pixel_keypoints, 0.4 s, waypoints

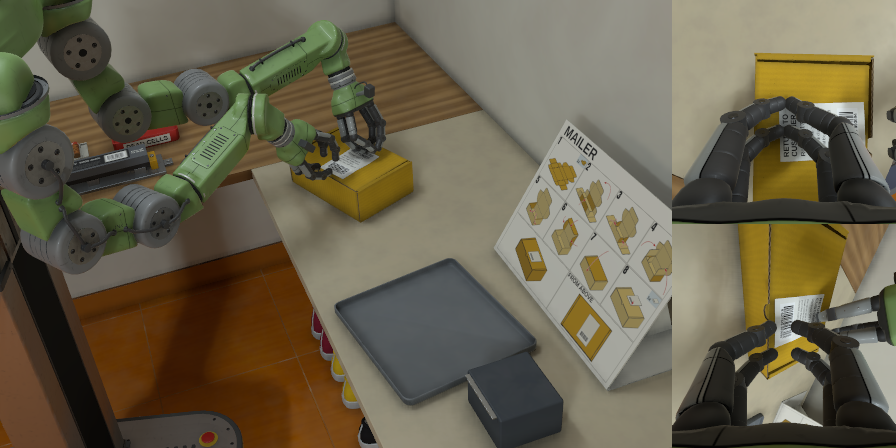R -24 -135 1906, 55 31 78, 44 -90 4, 15, tips 18 -15 147, 18 16 147, -18 16 146, -18 -16 147. L 78 -172 1971, 39 89 22, -76 45 -47, 0, tips 19 8 145, 18 -5 146, -18 -6 144, -18 7 144. Base. Camera 1134, -10 -80 -59

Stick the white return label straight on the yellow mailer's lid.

R455376494484416495491399495i500501500m500500500r500500500 L513311501529389500538381501t500498500i500504499m500500501r500498501 B500500500
